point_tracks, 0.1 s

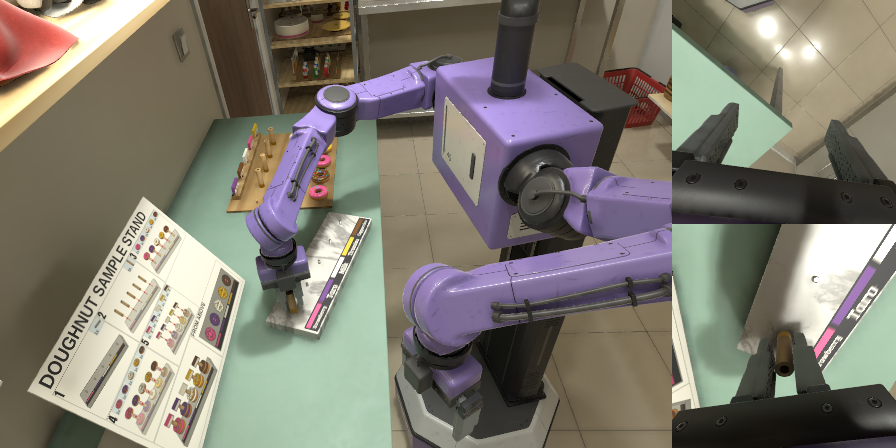R -93 157 940, 10 76 65, 96 -24 13, 23. L 141 244 634, 10 75 65, 50 52 -69, 94. Base. Camera 780, -10 -75 -65
0: (279.9, 258.0, 0.862)
1: (280.0, 301.6, 0.937)
2: (300.3, 296.2, 0.943)
10: (440.3, 348.0, 0.556)
11: (464.5, 431.6, 0.595)
12: (410.7, 367.1, 0.673)
base: (0.000, 0.000, 0.000)

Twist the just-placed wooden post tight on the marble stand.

0: (280.6, 258.2, 0.862)
1: (283.5, 306.1, 0.927)
2: (297.1, 292.3, 0.952)
10: (440.3, 347.8, 0.556)
11: (464.6, 431.5, 0.595)
12: (410.7, 367.0, 0.673)
